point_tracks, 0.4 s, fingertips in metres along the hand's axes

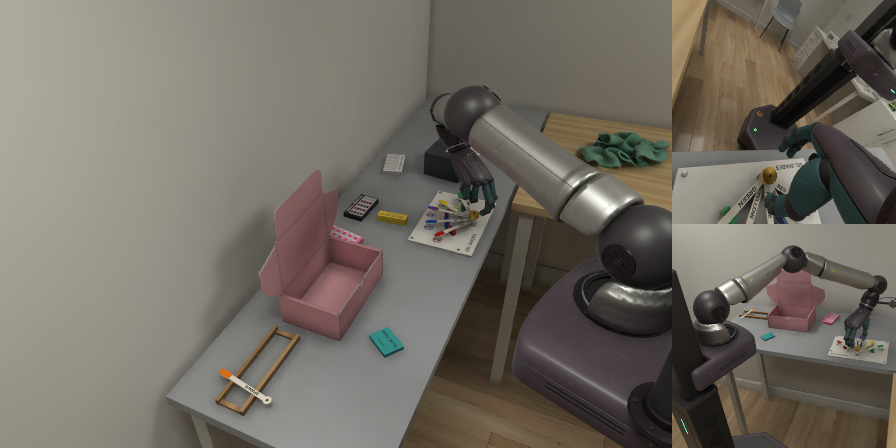R 342 -53 1331, 6 80 59, 48 50 -72, 58, tips 15 10 124, 24 83 125, 7 83 126, -10 40 66, -21 39 59. Base. Camera 840, -5 -80 -59
0: (479.4, 158.7, 1.260)
1: (464.2, 194.1, 1.359)
2: (485.3, 209.1, 1.303)
3 thumb: (0.015, 0.010, 0.124)
4 index: (0.024, 0.083, 0.125)
5 middle: (0.007, 0.083, 0.126)
6 ring: (-0.010, 0.040, 0.066)
7 little: (-0.021, 0.039, 0.059)
base: (0.000, 0.000, 0.000)

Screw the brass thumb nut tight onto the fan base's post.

0: (487.9, 129.4, 1.190)
1: (471.3, 169.1, 1.289)
2: (494.0, 183.8, 1.232)
5 middle: (0.007, 0.084, 0.125)
7 little: (-0.022, 0.040, 0.059)
